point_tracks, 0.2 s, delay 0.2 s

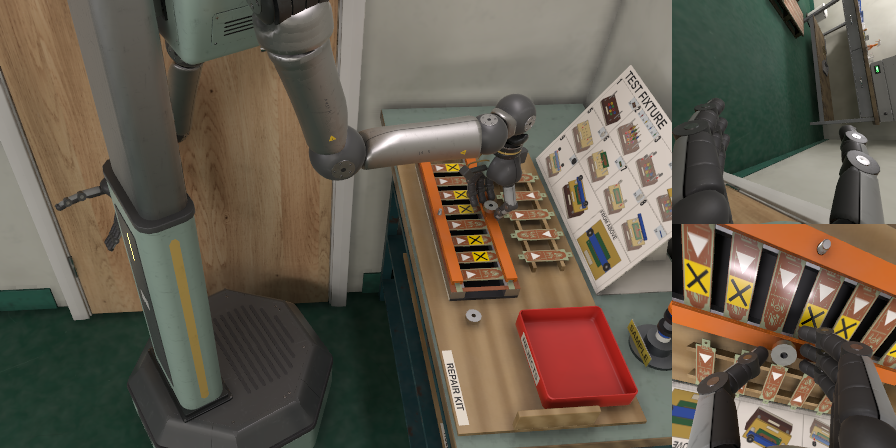R 328 -41 1445, -3 70 71, -47 -64 61, 37, tips 0 -28 145, 23 25 146, 0 27 147, -23 25 146. L -598 1 1643, -66 75 -10, -61 -60 -52, 126, tips 0 76 145, 23 -74 147, 0 -74 147, -23 -74 147. Base. Camera 1845, 3 -70 -71
0: (501.6, 159.9, 1.360)
1: (498.2, 211.9, 1.428)
2: (482.0, 195.4, 1.463)
3: (0.000, -0.028, 0.145)
4: (0.023, 0.025, 0.146)
5: (0.000, 0.027, 0.147)
6: (-0.023, 0.025, 0.146)
10: (120.9, 186.3, 1.656)
11: (61.9, 204.5, 1.606)
12: (110.1, 241.1, 1.681)
13: (0.000, 0.076, 0.145)
14: (0.023, -0.074, 0.147)
15: (0.000, -0.074, 0.147)
16: (-0.023, -0.074, 0.147)
base: (0.000, 0.000, 0.000)

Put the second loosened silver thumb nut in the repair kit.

0: (502.0, 159.7, 1.360)
1: (486.4, 211.4, 1.427)
2: (494.2, 195.6, 1.463)
3: (0.000, -0.027, 0.145)
5: (0.000, 0.026, 0.147)
10: (120.8, 186.3, 1.656)
11: (61.8, 204.5, 1.606)
12: (110.1, 241.2, 1.681)
